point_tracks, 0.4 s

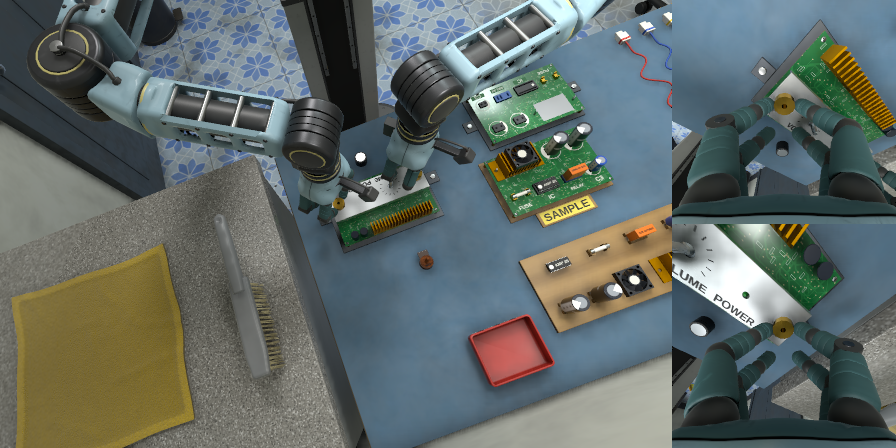R -13 -46 668, 7 29 96, -47 85 -22, 20, tips 18 -18 131, 19 18 131, -19 17 131, -19 -18 131. L 126 -100 666, 7 29 95, -47 85 -22, 20, tips 18 18 131, 19 -18 132, -19 -18 131, -19 17 131. Base. Camera 660, -14 -33 -93
0: (320.9, 168.8, 0.554)
1: (333.2, 188.1, 0.673)
2: (322.6, 206.8, 0.664)
3: (0.018, -0.018, 0.131)
4: (0.019, 0.018, 0.131)
5: (-0.019, 0.017, 0.131)
6: (-0.019, -0.018, 0.131)
10: (414.6, 132.0, 0.551)
11: (400.9, 176.4, 0.661)
12: (410.4, 158.1, 0.670)
13: (0.018, 0.018, 0.131)
14: (0.019, -0.018, 0.132)
15: (-0.019, -0.018, 0.131)
16: (-0.019, 0.017, 0.131)
base: (0.000, 0.000, 0.000)

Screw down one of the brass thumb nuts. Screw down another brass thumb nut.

0: (322.2, 167.5, 0.555)
1: (333.9, 191.1, 0.671)
2: (325.5, 199.6, 0.668)
3: (0.018, -0.008, 0.127)
4: (0.019, 0.000, 0.125)
5: (-0.019, 0.001, 0.125)
6: (-0.019, -0.001, 0.125)
10: (416.0, 131.1, 0.552)
11: (403.5, 169.5, 0.665)
12: (411.7, 160.9, 0.668)
13: (0.019, 0.008, 0.127)
14: (0.019, -0.001, 0.125)
15: (-0.019, -0.003, 0.125)
16: (-0.019, 0.002, 0.125)
